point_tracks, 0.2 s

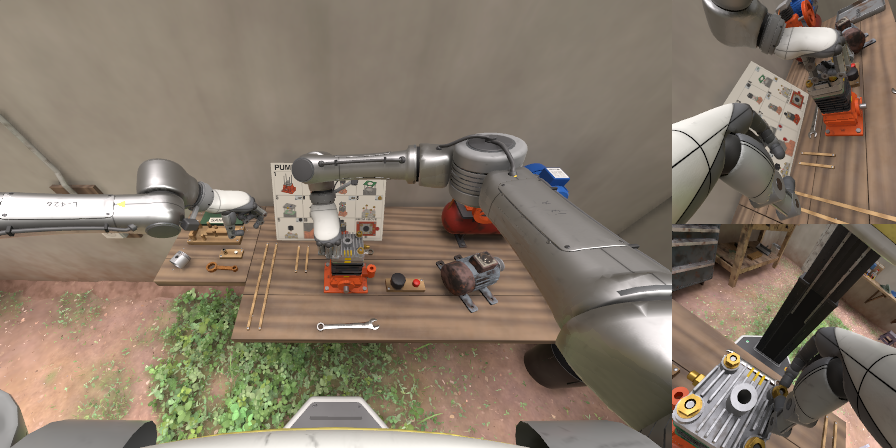R -5 73 683, 6 62 78, 6 78 -63, 4, tips 17 36 122, 19 64 125, 7 47 80, -11 43 71. L -233 18 652, 0 65 76, -79 46 -40, 13, tips 16 -30 122, 18 -72 123, 7 -47 80, -11 -43 71. Base. Head 0 49. Camera 782, 0 -66 -75
0: (330.2, 222.4, 0.590)
1: (333.0, 245.6, 0.691)
2: (333.5, 252.7, 0.676)
3: (0.017, 0.036, 0.122)
4: (0.019, 0.064, 0.125)
5: (0.007, 0.047, 0.080)
6: (-0.011, 0.043, 0.071)
10: (234.0, 196.6, 0.561)
11: (242.1, 232.6, 0.645)
12: (253.7, 226.7, 0.659)
13: (0.016, -0.030, 0.122)
14: (0.018, -0.072, 0.123)
15: (0.007, -0.047, 0.080)
16: (-0.011, -0.043, 0.071)
base: (0.000, 0.000, 0.000)
head: (0.001, 0.850)

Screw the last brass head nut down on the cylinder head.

0: (331.1, 222.3, 0.591)
1: (335.1, 246.2, 0.690)
2: (332.4, 251.8, 0.679)
3: (0.018, 0.048, 0.118)
4: (0.021, 0.053, 0.118)
5: (0.007, 0.047, 0.077)
6: (-0.011, 0.043, 0.068)
10: (234.5, 196.4, 0.561)
11: (242.4, 232.5, 0.645)
12: (254.2, 226.6, 0.659)
13: (0.016, -0.029, 0.122)
14: (0.017, -0.072, 0.123)
15: (0.006, -0.048, 0.080)
16: (-0.011, -0.043, 0.072)
